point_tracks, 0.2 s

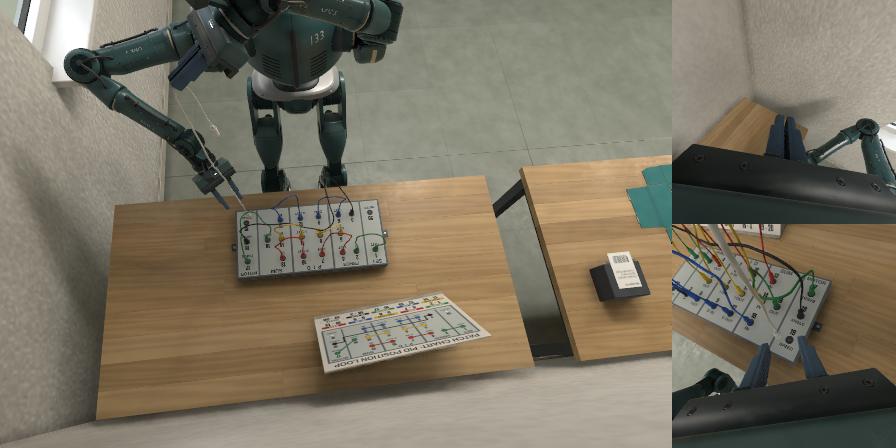R -313 -71 1170, 40 71 59, -74 63 -26, 38. L -258 -237 635, -77 55 33, -44 -83 34, 3. Base. Camera 1243, 4 -34 -94
0: (208.0, 168.1, 1.100)
1: (239.1, 193.6, 1.178)
2: (223.6, 205.4, 1.163)
10: (227.6, 26.5, 0.596)
11: (175.6, 73.6, 0.639)
12: (179.8, 83.4, 0.631)
base: (0.000, 0.000, 0.000)

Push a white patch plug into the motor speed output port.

0: (208.0, 168.0, 1.100)
1: (239.0, 193.5, 1.178)
2: (223.5, 205.3, 1.163)
10: (227.6, 26.5, 0.596)
11: (175.3, 73.0, 0.639)
12: (180.1, 84.0, 0.631)
